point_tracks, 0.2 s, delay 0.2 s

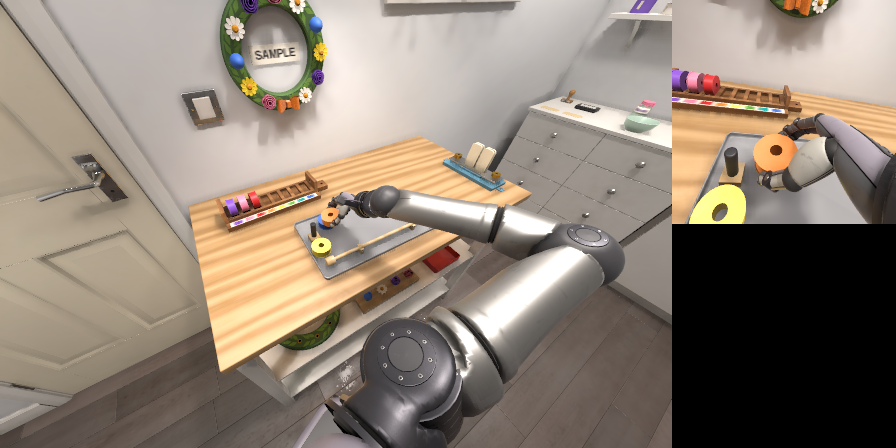R -12 -24 643, -59 57 57, -6 -74 67, 50, tips 12 8 105, 20 70 105, 6 71 105, -8 34 50. Base. Head -50 45. Camera 517, 0 -70 -71
0: (358.2, 187.1, 0.575)
1: (331.6, 223.7, 0.619)
2: (330.4, 206.4, 0.666)
3: (0.012, 0.008, 0.105)
4: (0.020, 0.070, 0.105)
5: (0.006, 0.071, 0.105)
6: (-0.008, 0.034, 0.050)
base: (0.000, 0.000, 0.000)
head: (-0.881, 0.792)

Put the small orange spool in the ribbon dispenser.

0: (315.0, 161.4, 0.590)
1: (306.4, 200.7, 0.660)
2: (304.7, 188.0, 0.693)
3: (0.013, 0.026, 0.103)
4: (0.019, 0.060, 0.105)
5: (0.006, 0.062, 0.103)
6: (-0.008, 0.034, 0.048)
